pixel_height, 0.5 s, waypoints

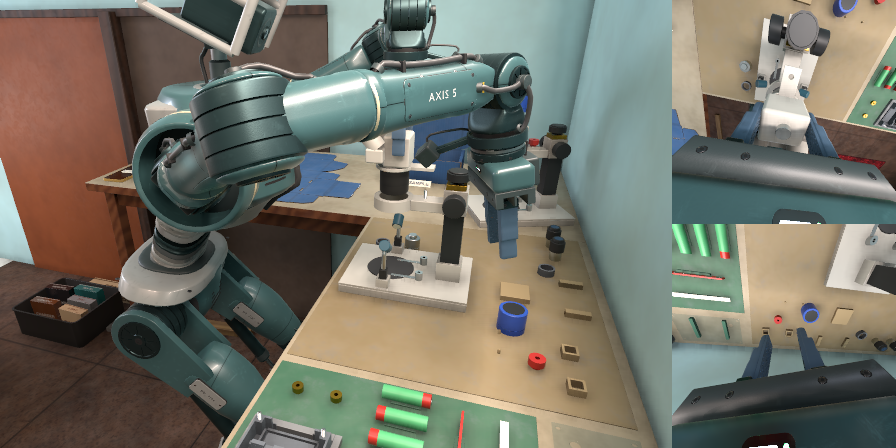R 218 279 555, 18 98 0, -3 0 100, 36. L 112 206 788, 1 100 0, -31 0 -95, 56. Base. Camera 472, 0 41 91, 100 1 0

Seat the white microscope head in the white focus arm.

R501240194 L401146260500500501490 B500500500
